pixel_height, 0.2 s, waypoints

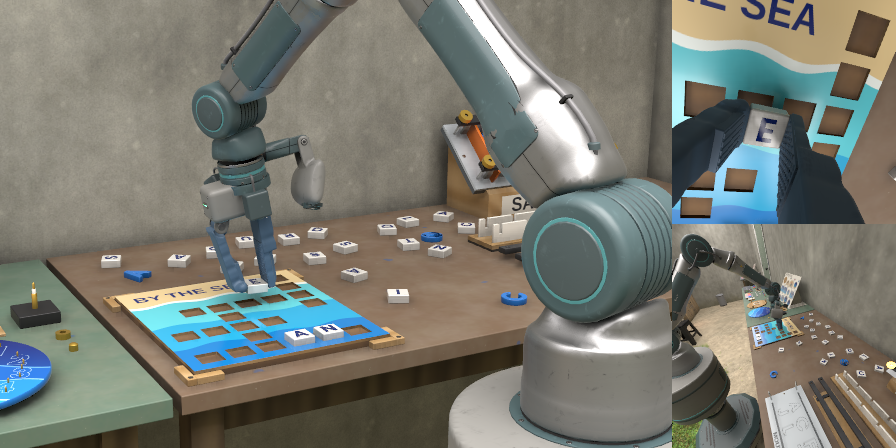R -100 480 1490, 16 98 7, 89 -18 41, 28. Base. Camera 528, 0 26 97, 100 0 0

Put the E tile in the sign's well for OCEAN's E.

R255280043500493500472 B500500500
